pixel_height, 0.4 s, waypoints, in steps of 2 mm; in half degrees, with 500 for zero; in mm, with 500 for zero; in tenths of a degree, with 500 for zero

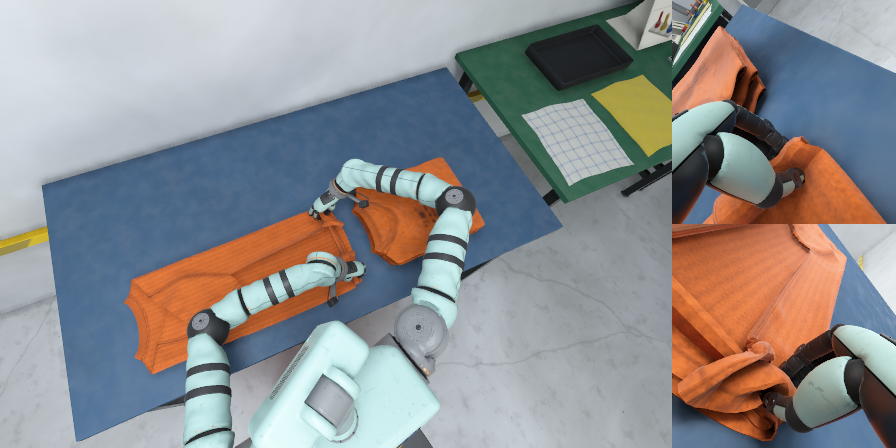R 20 1007 476, 0 100 0, -92 0 -40, 4, tips 13 34 102, 17 49 103, 3 51 103. L 109 1007 278, 1 100 1, -91 1 -40, 6, tips 13 -34 102, 17 -51 104, 3 -53 104. Base. Camera 1821, 6 91 41, 100 -6 0

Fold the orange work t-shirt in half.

R321215405500500500496t503521490i501484495m501493498 L350277405500500501494t503479490i499516494m501508498 B500500500
